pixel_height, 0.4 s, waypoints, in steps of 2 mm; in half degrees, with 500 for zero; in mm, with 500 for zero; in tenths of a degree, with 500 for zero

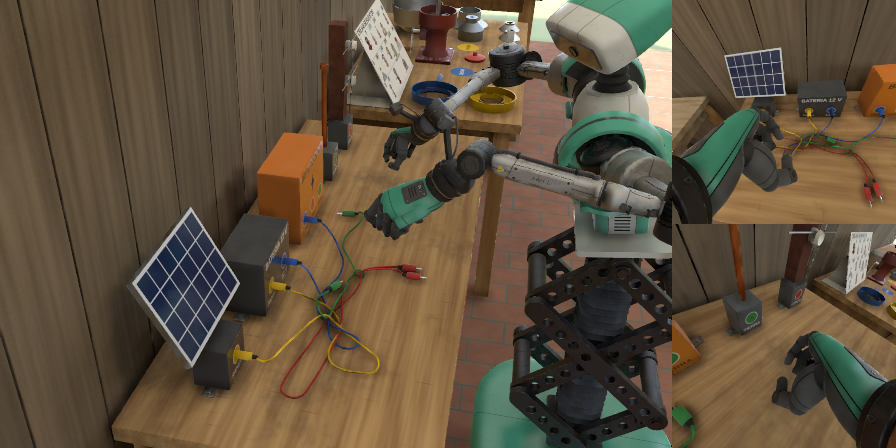R 137 913 1730, -39 91 -13, -22 5 98, 10, tips 17 29 106, 18 66 108, 7 43 72, -9 40 64, -21 40 58. L 108 729 1156, -7 91 42, 98 -1 20, 15, tips 17 -26 107, 17 -68 108, 7 -44 74, -10 -40 66, -22 -39 60. Base. Camera 1807, 0 53 85, 100 0 0

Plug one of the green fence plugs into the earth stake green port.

R365194440506532501505t500496500i500502500m500500502r499500502l500499502 L393224538500500500501t500500500i500500500m500500500r500500500l500500500 B500500500
